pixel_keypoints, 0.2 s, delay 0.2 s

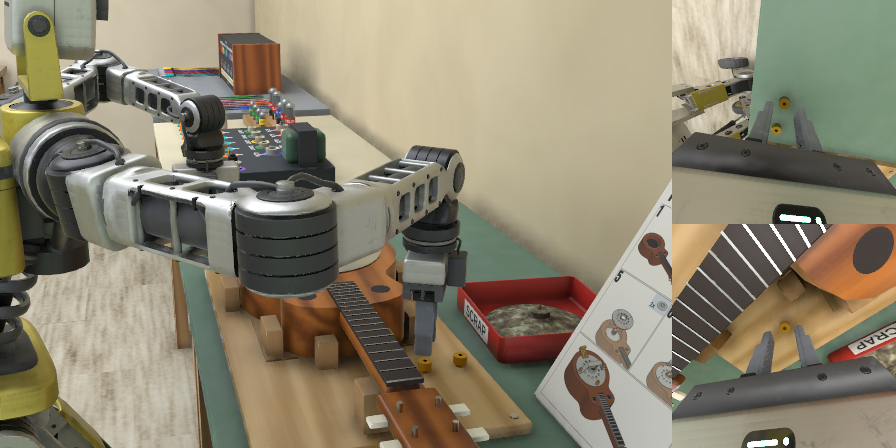R 110 140 990, 0 95 31, 22 -30 93, 30. L -226 13 1425, 0 95 31, 97 -8 24, 30. Base. Camera 485, 0 -95 -31

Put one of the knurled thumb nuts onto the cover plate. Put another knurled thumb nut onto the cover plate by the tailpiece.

R592552507 L370425504 B500500500
